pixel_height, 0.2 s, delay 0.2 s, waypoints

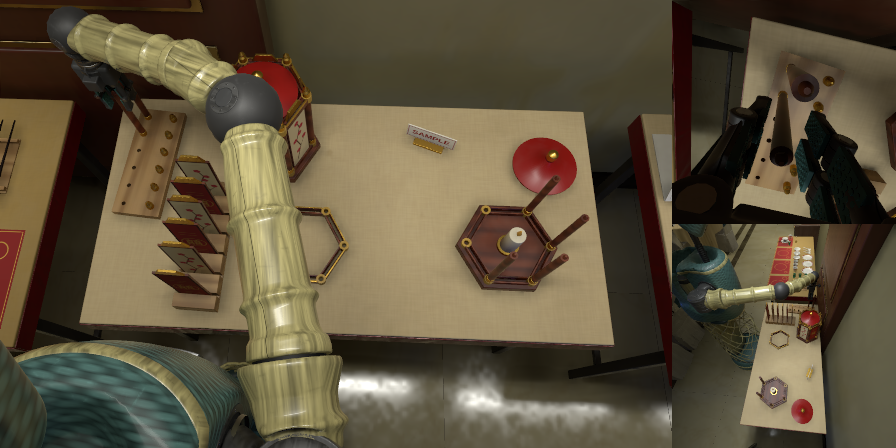R -522 1065 706, 0 100 1, 99 0 -13, 36. Base. Camera 1252, -1 94 34, 100 1 0

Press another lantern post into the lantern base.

R119096186501500500500 B500500500
